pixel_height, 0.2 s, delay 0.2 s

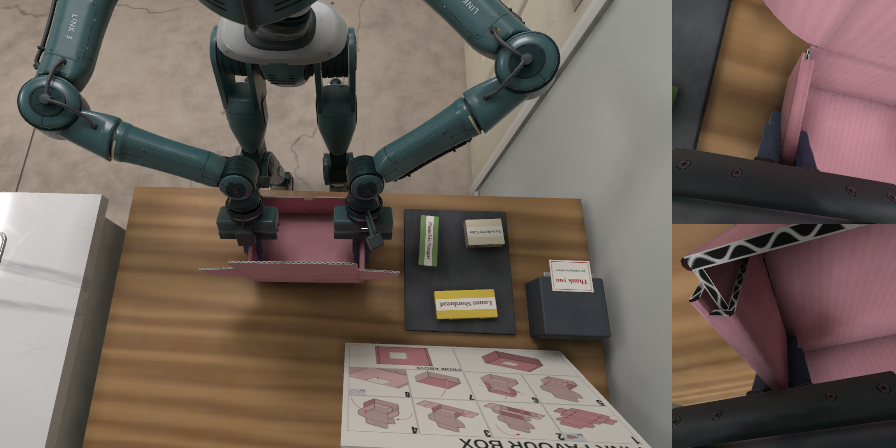R -190 895 236, -1 90 -44, 100 0 -2, 9. L 31 897 235, -1 90 -44, -100 0 2, 9. Base. Camera 920, -2 95 32, 100 3 0

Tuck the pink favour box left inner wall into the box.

R255256011501500500499 L362256010499500500499 B500500500
